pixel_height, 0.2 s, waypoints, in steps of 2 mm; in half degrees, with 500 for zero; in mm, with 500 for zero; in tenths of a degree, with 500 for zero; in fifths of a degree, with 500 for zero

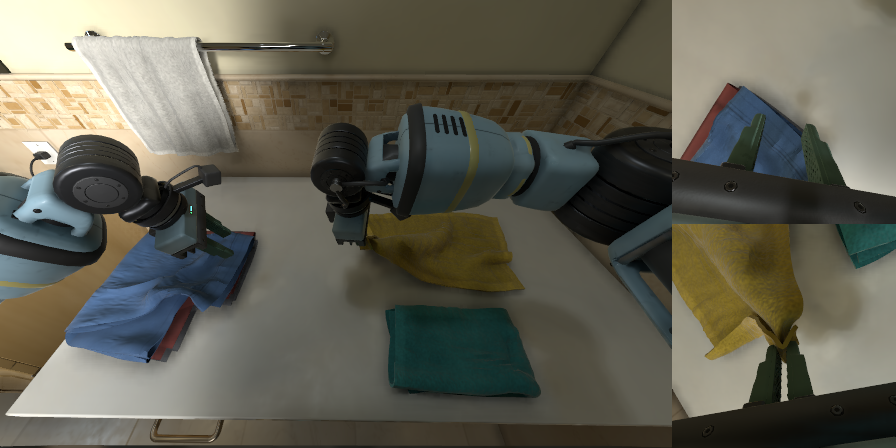R 52 350 303, 22 95 20, -18 24 -95, 8. L -220 340 282, 26 93 28, 34 18 -92, 39. Base. Head 0 46. Camera 1259, 0 72 70, 100 0 0

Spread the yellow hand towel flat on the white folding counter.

R352248444499496497497 L223241459 B500500500
